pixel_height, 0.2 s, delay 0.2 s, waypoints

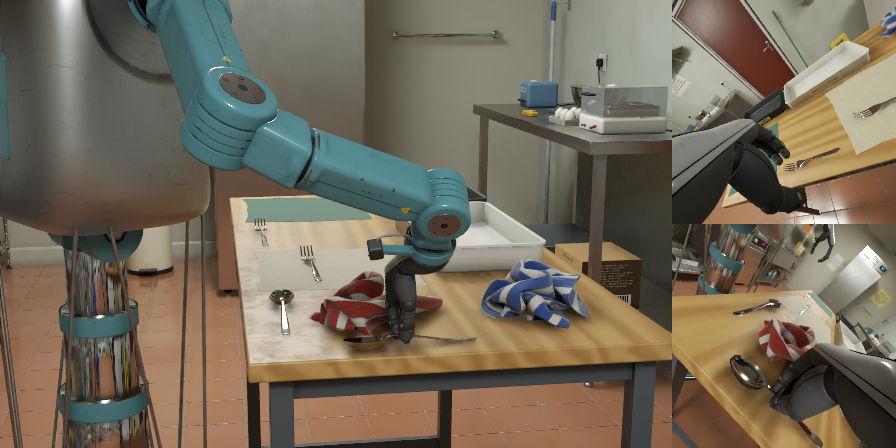R 89 416 1243, 0 100 1, -22 -1 98, 2, tips 15 39 124, 22 55 126, 4 56 125. L -250 237 1860, -1 100 0, -87 -1 -49, 45, tips 15 -17 124, 21 -77 125, 4 -77 125. Base. Camera 437, 0 21 98, 100 1 0

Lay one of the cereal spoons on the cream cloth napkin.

R403320034500501500498t501509497i499494498m500496498 L208143200501500499501t500500500i500500500m500500500 B500501500
